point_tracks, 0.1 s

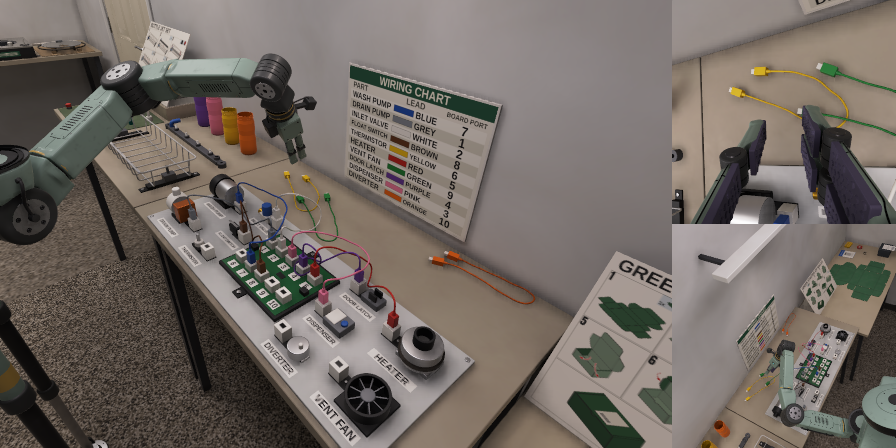R -111 -191 1003, 8 42 91, 54 75 -39, 30. Base. Camera 1450, 3 -82 -57
0: (282.8, 118.3, 0.895)
1: (287.4, 142.5, 1.013)
2: (297.0, 155.6, 0.994)
base: (0.000, 0.000, 0.000)

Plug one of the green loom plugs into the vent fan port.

0: (295.1, 128.1, 0.925)
1: (292.7, 151.4, 1.042)
2: (300.9, 165.3, 1.023)
